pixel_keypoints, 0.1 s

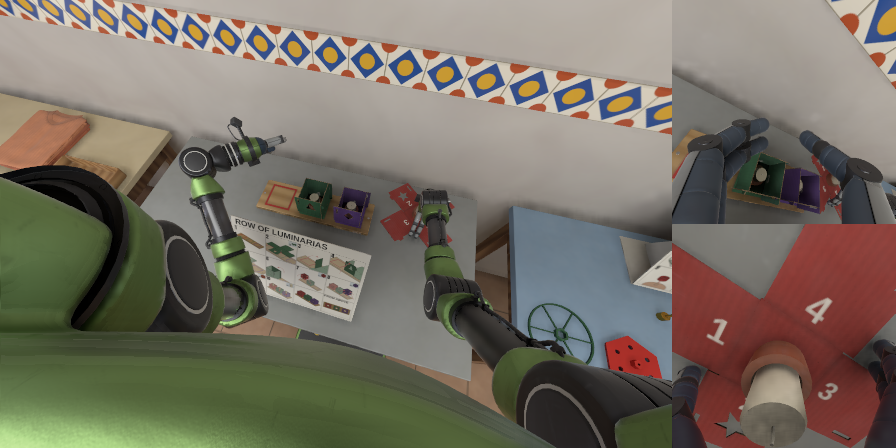R 338 -31 1029, 0 45 89, -38 83 -41, 126, tips 0 -94 133, 12 93 134, -12 92 134. L -183 -246 760, 41 -42 81, 85 -13 -50, 33, tips 0 26 145, 12 -24 146, -12 -24 146. Base. Camera 909, 0 -44 -90

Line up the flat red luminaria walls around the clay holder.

R589467505585469504576513505t500501501i500499501m500498502 L412388501445375504434380498t500500499i500500500m500499500 B500500500
